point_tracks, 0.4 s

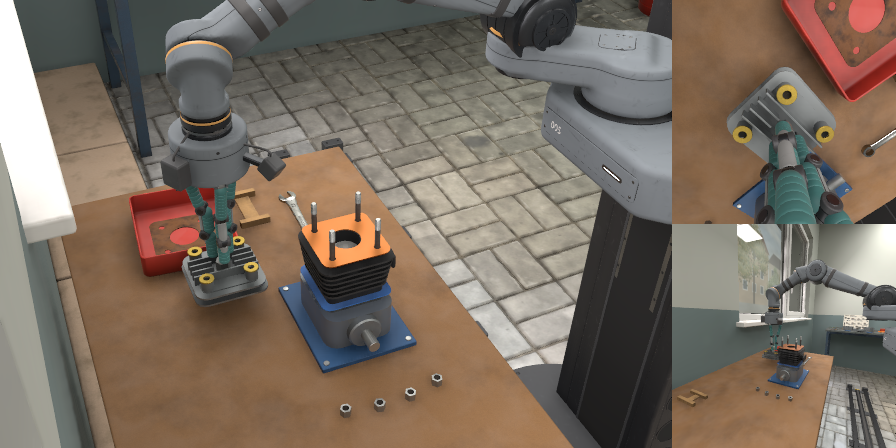R -161 36 1203, 1 79 61, -38 -56 74, 10. Base. Camera 852, 0 -80 -61
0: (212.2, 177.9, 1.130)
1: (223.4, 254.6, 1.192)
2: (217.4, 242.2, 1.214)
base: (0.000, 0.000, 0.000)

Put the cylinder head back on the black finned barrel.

0: (221.3, 127.0, 1.077)
1: (231.4, 208.0, 1.143)
2: (227.1, 199.9, 1.158)
